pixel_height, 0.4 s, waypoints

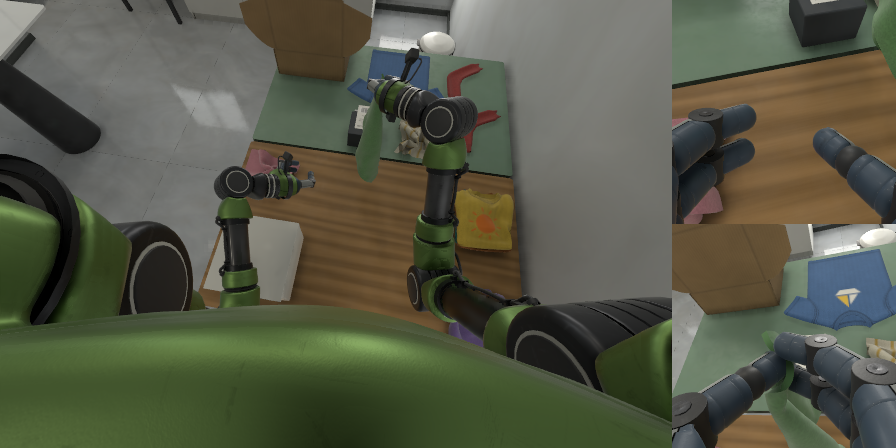R 117 465 532, -5 50 87, 98 18 -4, 0, tips 0 -6 145, 12 3 146, -12 5 147. L -101 675 427, 31 62 72, 89 7 -45, 34, tips 0 27 146, 12 -25 147, -12 -25 147. Base. Camera 871, 0 93 36, 100 0 0

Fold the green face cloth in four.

R384083406t500530480i500477487m500473484 L301170196500500500499t500500499i500500500m500500500 B500500500
